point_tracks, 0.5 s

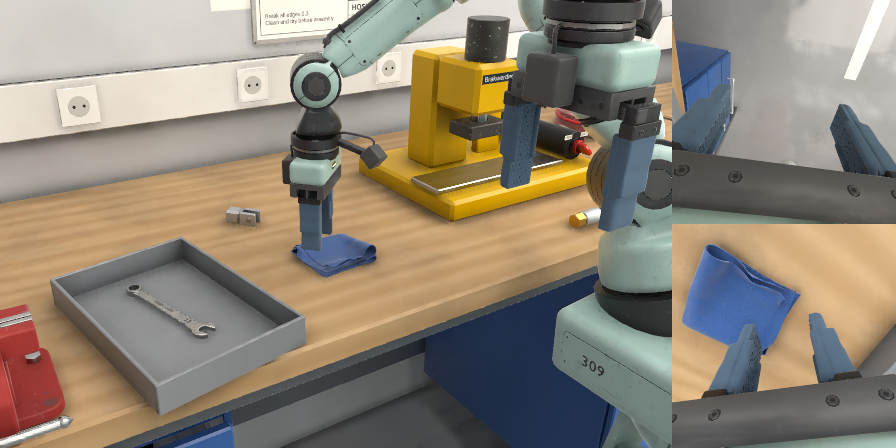R -27 14 946, 0 91 42, -26 40 -88, 46. L 187 -27 533, 0 91 41, 52 36 -78, 94. Camera 470, 0 -91 -42
0: (315.2, 154.2, 0.896)
1: (322.5, 223.1, 0.975)
2: (309.8, 241.9, 0.917)
10: (585.9, 40.6, 0.483)
11: (621.6, 213.8, 0.488)
12: (511.5, 169.8, 0.577)

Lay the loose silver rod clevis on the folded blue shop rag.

0: (309.5, 142.8, 0.897)
1: (317.3, 212.7, 0.976)
2: (304.3, 230.7, 0.918)
10: (585.5, 40.8, 0.483)
11: (621.3, 213.8, 0.488)
12: (511.2, 169.9, 0.577)
